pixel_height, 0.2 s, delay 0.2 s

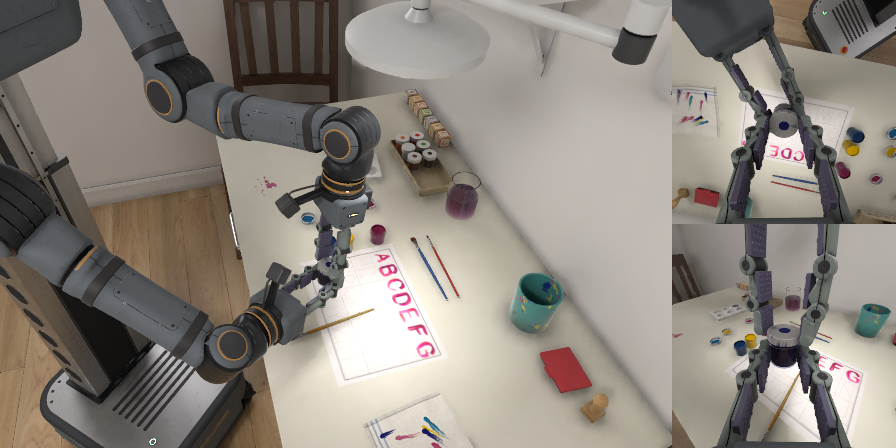R -15 674 546, 59 24 77, 79 3 -61, 29. L -7 634 555, -13 99 -11, -48 4 88, 35. Camera 838, 0 71 71, 100 0 0

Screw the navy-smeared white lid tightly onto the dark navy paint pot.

R324277165500500500486 L329258204487607487484
